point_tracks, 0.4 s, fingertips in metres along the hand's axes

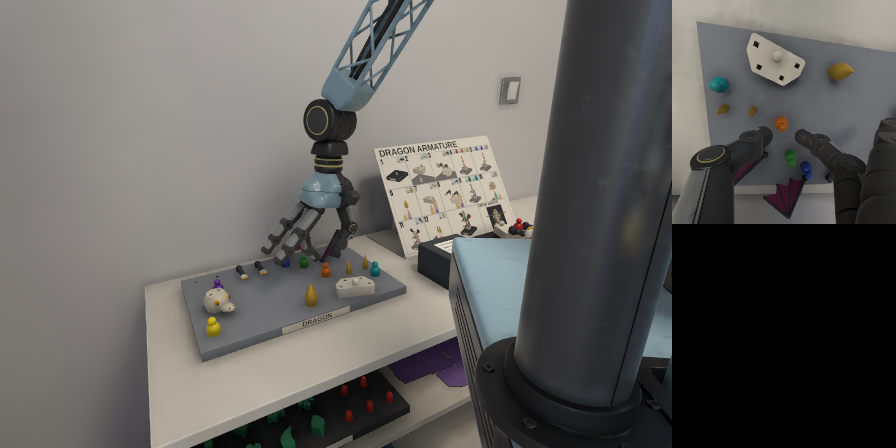R -24 58 817, -4 96 28, -86 11 -51, 29, tips 0 -27 176, 30 122 159, 0 25 178, -30 124 157. Camera 409, -4 -94 -34
0: (326.4, 196.3, 0.783)
1: (333.8, 247.5, 0.829)
2: (314.6, 250.7, 0.804)
3 thumb: (0.000, -0.027, 0.176)
4 index: (0.030, 0.122, 0.159)
5 middle: (0.000, 0.025, 0.178)
6 ring: (-0.030, 0.124, 0.157)

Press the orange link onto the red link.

0: (326.1, 203.2, 0.788)
1: (333.4, 253.8, 0.834)
2: (314.3, 257.1, 0.809)
3 thumb: (0.000, -0.027, 0.175)
4 index: (0.030, 0.126, 0.156)
6 ring: (-0.030, 0.124, 0.158)
